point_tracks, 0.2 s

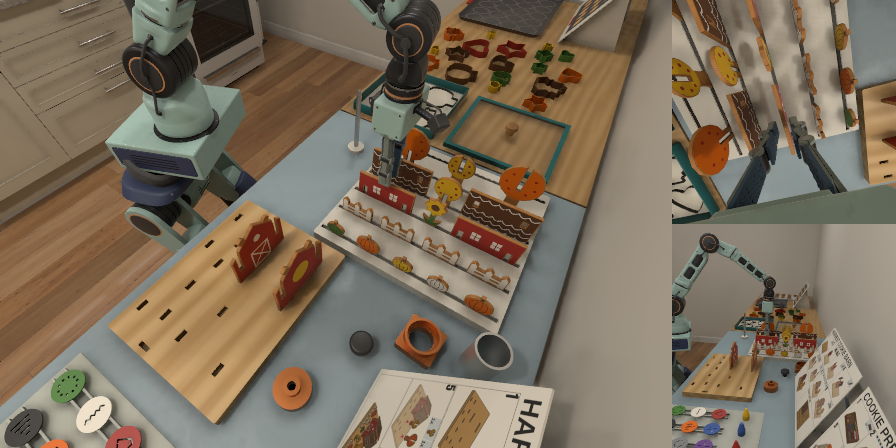R 112 -108 710, 0 61 80, -56 66 -50, 22. Base. Camera 609, 0 -61 -79
0: (396.6, 123.3, 0.614)
1: (393.1, 165.7, 0.720)
2: (383.5, 177.3, 0.699)
base: (0.000, 0.000, 0.000)

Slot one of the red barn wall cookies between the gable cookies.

0: (395.4, 126.2, 0.619)
1: (392.3, 168.0, 0.725)
2: (382.8, 179.6, 0.704)
